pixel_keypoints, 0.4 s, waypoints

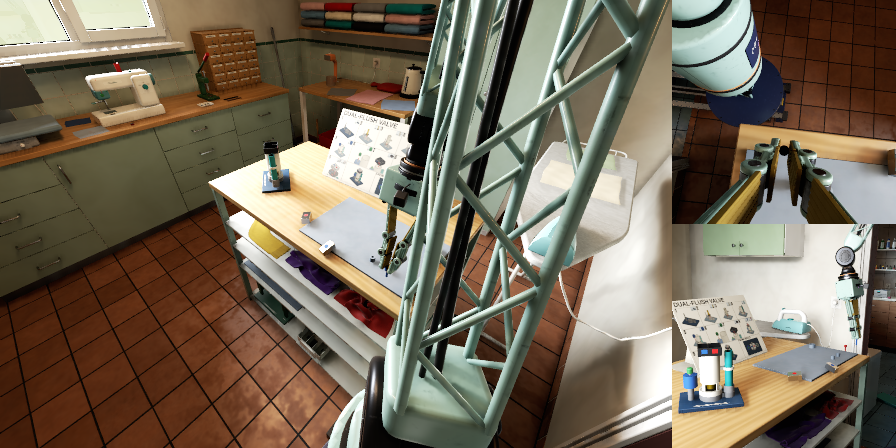R 138 97 705, -16 85 50, -72 -44 53, 12. Camera 642, 0 -77 -64

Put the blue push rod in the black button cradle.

R540412518530480522525475514
